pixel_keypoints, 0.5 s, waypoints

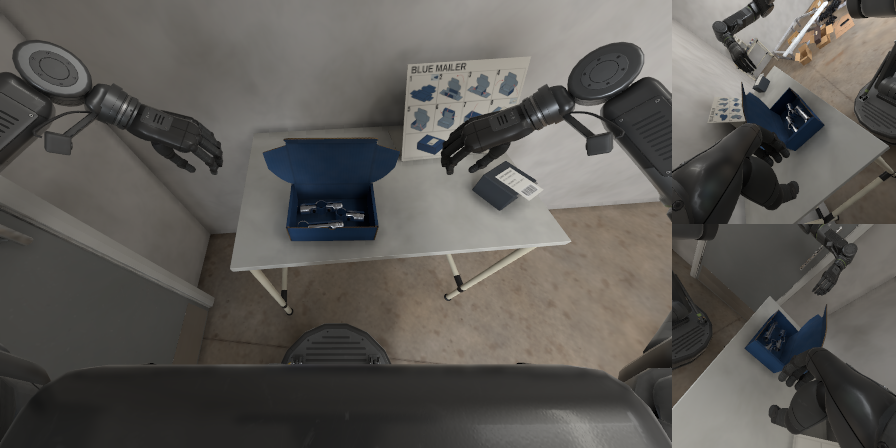R 283 -125 501, 0 38 92, -100 0 0, 36, tips 15 22 124, 21 72 125, 4 72 125, -13 73 121, -27 75 109. L -299 -125 499, 1 39 92, -100 0 1, 36, tips 15 -22 125, 21 -72 126, 4 -72 125, -12 -73 121, -28 -75 109. Base. Head 0 55. Camera 589, 0 -54 -84

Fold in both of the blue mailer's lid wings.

R648356563613394573593403538t500500500i500501500m500500500r500500500l500500500 L338358561376396572396405539t500500500i500500500l500500500 B500500500
